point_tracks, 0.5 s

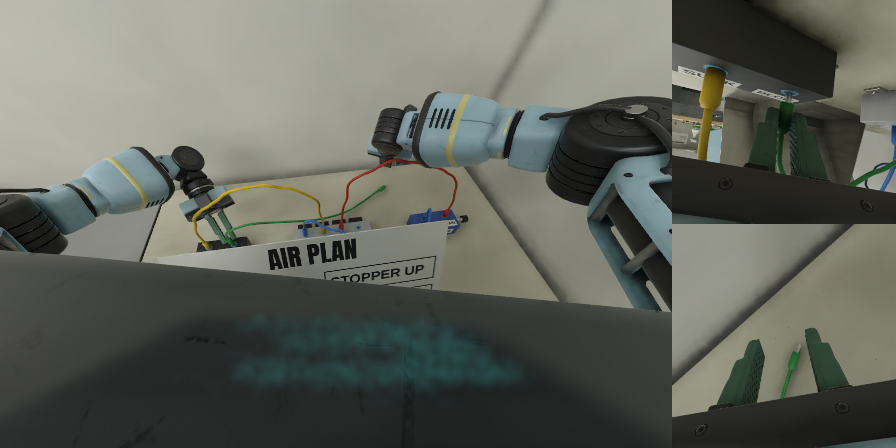R 162 -196 668, 22 -2 97, 93 30 -21, 40. L -280 34 580, 47 88 9, 84 -48 27, 12. Base. Head 6 55. Camera 573, 0 -57 -82
0: (389.8, 144.4, 0.551)
1: (379.5, 154.8, 0.674)
2: (399.1, 159.7, 0.662)
10: (202.8, 194.9, 0.569)
11: (233.0, 233.1, 0.584)
12: (220.9, 239.3, 0.575)
base: (0.000, 0.000, 0.000)
head: (0.097, 0.968)

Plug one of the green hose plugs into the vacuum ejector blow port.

0: (389.4, 144.3, 0.552)
1: (379.3, 154.8, 0.675)
2: (398.8, 159.6, 0.663)
10: (203.6, 194.0, 0.572)
11: (231.3, 233.3, 0.588)
12: (223.9, 237.0, 0.582)
